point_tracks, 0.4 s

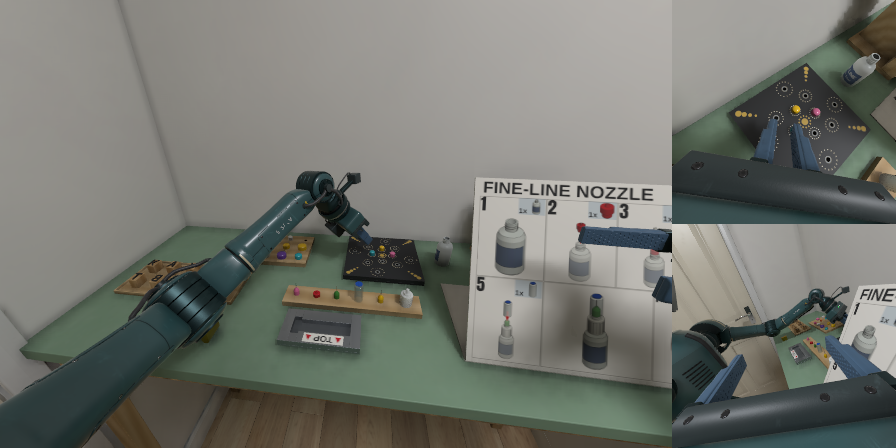R 296 34 259, -95 -8 31, 32 -33 89, 110. L 70 33 652, 54 52 66, 54 39 -75, 20. Base. Camera 1211, 0 -89 -46
0: (806.3, 273.7, 0.222)
1: (684.1, 293.6, 0.201)
2: (590.1, 233.3, 0.317)
10: (337.5, 209.9, 0.573)
11: (367.5, 239.4, 0.637)
12: (357.7, 232.6, 0.667)
base: (0.000, 0.000, 0.000)

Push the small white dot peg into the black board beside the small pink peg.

0: (805.9, 273.7, 0.222)
1: (683.7, 293.6, 0.201)
2: (589.9, 233.3, 0.317)
10: (303.5, 200.6, 0.590)
11: (335.3, 227.0, 0.665)
12: (324.3, 221.3, 0.694)
